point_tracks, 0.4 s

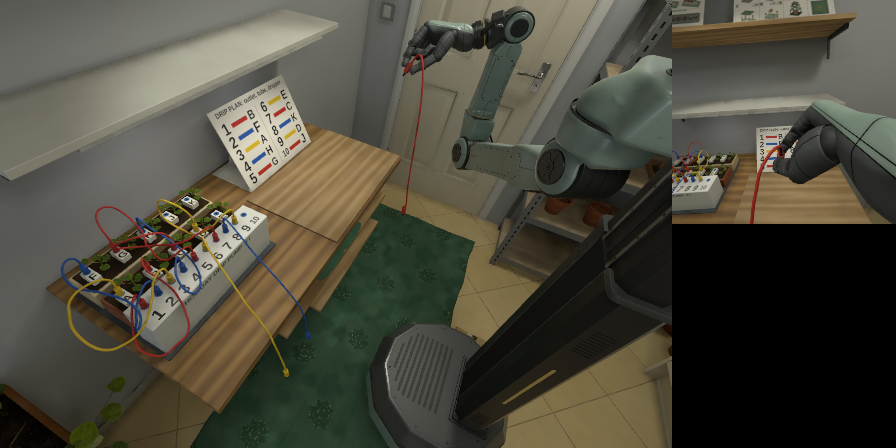R 201 -427 870, -70 68 23, -63 -73 26, 1, tips 19 41 149, 22 70 150, 8 54 78, -13 51 68. Base. Camera 1613, 9 -69 -72
0: (444.9, 26.7, 0.842)
1: (412.9, 66.0, 0.867)
2: (407.4, 61.1, 0.872)
3: (0.019, 0.041, 0.149)
4: (0.022, 0.070, 0.150)
5: (0.008, 0.054, 0.078)
6: (-0.013, 0.051, 0.068)
base: (0.000, 0.000, 0.000)

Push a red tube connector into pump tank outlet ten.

0: (427.8, 31.7, 0.800)
1: (394.4, 71.8, 0.820)
2: (389.0, 66.9, 0.825)
3: (0.021, 0.048, 0.147)
4: (0.023, 0.064, 0.148)
5: (0.008, 0.053, 0.078)
6: (-0.013, 0.050, 0.069)
